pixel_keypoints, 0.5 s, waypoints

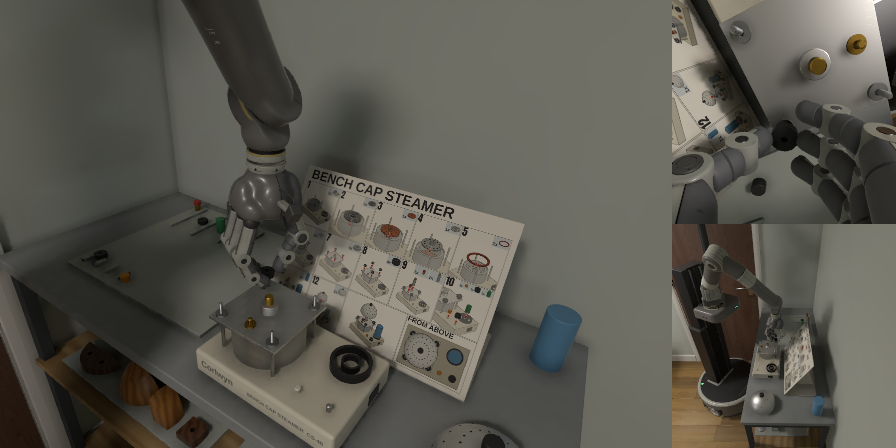R -118 69 700, -7 89 45, -86 18 -48, 22, tips 0 -23 176, 30 19 178, 0 22 179, -30 19 178. Base. Camera 1342, 7 -89 -45

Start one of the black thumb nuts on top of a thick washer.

R430472506438563500423568511t500504499i500499499m500496499r500499500 B500500500
